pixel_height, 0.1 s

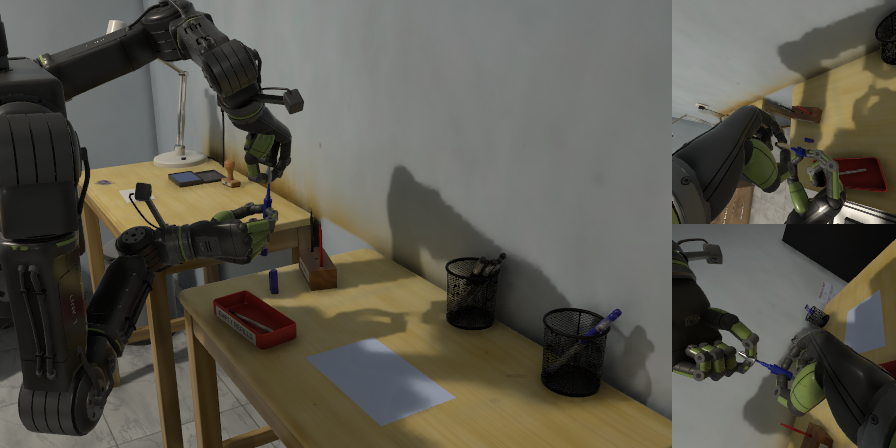R -112 366 1121, 73 -20 65, 67 3 -75, 2, tips 18 33 107, 19 55 109, 6 45 63, -10 43 56, -22 42 51. L -120 321 1125, -16 98 6, -49 -3 -87, 1, tips 18 -34 106, 20 -55 108, 7 -45 63, -10 -43 56, -22 -42 50. Base. Camera 564, -1 33 94, 100 2 0

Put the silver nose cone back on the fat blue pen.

R271209198500500500498t501507497i502491495m500500500r500500500l500500500 L265188232500500500499t500495497i501508495m500500500r500501500l500500500 B500500500
